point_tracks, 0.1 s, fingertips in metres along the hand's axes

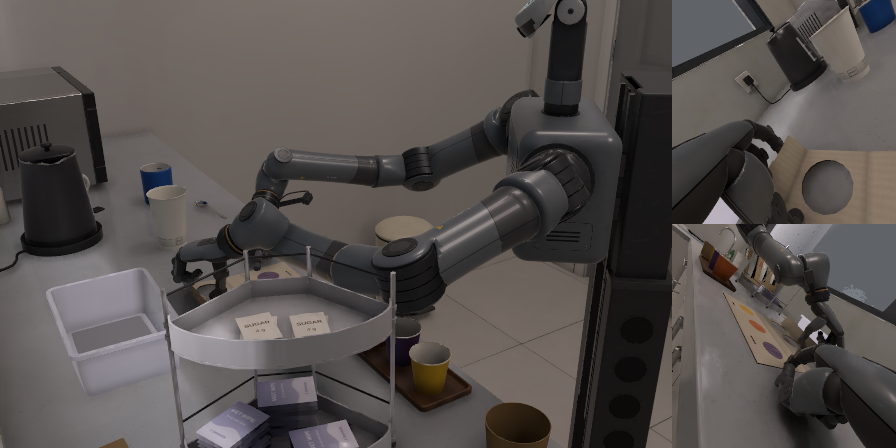R -166 89 1592, -7 100 2, -21 1 -98, 0, tips 36 77 95, 30 111 120, 6 40 64, -13 38 59. L -272 124 1401, -24 87 44, 93 33 -14, 40, tips 15 -9 119, 27 -87 120, 6 -44 75, -13 -40 67. Base. Camera 688, -2 -92 -39
0: (263.1, 208.9, 1.589)
1: (261.0, 263.0, 1.602)
2: (258.2, 263.6, 1.582)
3 thumb: (0.036, 0.077, 0.095)
4 index: (0.030, 0.111, 0.120)
5 middle: (0.006, 0.040, 0.064)
6 ring: (-0.013, 0.038, 0.059)
10: (204.7, 233.5, 1.349)
11: (208.8, 292.1, 1.397)
12: (180.6, 281.4, 1.406)
13 thumb: (0.015, -0.009, 0.119)
14 index: (0.027, -0.087, 0.120)
15 middle: (0.006, -0.044, 0.075)
16 ring: (-0.013, -0.040, 0.067)
base: (0.000, 0.000, 0.000)

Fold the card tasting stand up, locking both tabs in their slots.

0: (262.8, 213.3, 1.591)
1: (261.4, 267.0, 1.607)
2: (258.6, 267.9, 1.588)
3 thumb: (0.035, 0.076, 0.095)
4 index: (0.028, 0.095, 0.125)
5 middle: (0.006, 0.041, 0.064)
6 ring: (-0.013, 0.038, 0.060)
10: (213.3, 235.1, 1.355)
11: (215.1, 292.9, 1.406)
12: (185.8, 280.4, 1.413)
13 thumb: (0.018, -0.004, 0.119)
14 index: (0.027, -0.085, 0.120)
15 middle: (0.006, -0.044, 0.076)
